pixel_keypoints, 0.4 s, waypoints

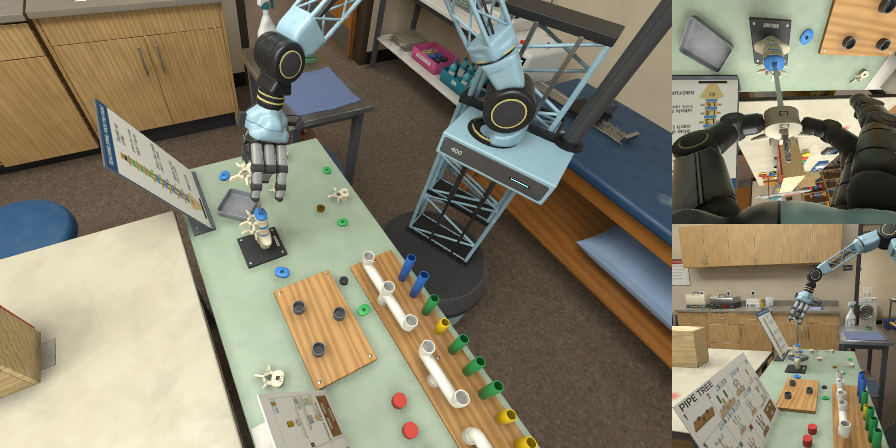R -205 -129 857, -31 79 53, 48 62 -62, 44, tips 0 -36 159, 30 94 176, 0 31 160, -30 95 176. Base. Camera 934, 8 -62 -78

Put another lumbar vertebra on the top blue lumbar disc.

R440378555416430523423444535t500504499i500501500m500494497r500500500 B500500500
